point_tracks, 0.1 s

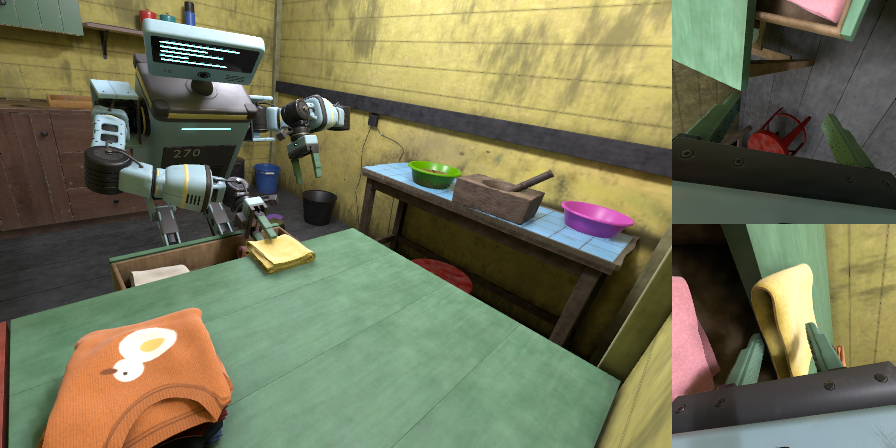R -174 49 849, 57 67 -47, 33 -71 -62, 50. L -89 -151 1052, 20 98 5, -63 9 78, 97. Base. Camera 1203, 12 -91 -41
0: (247.8, 211.5, 0.905)
1: (265.6, 250.6, 0.870)
2: (271.0, 232.4, 0.827)
10: (300.0, 139.3, 1.046)
11: (297.7, 179.6, 1.097)
12: (318.0, 172.4, 1.006)
base: (0.000, 0.000, 0.000)

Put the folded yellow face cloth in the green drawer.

0: (247.8, 211.5, 0.905)
1: (266.1, 248.9, 0.866)
2: (270.5, 234.3, 0.831)
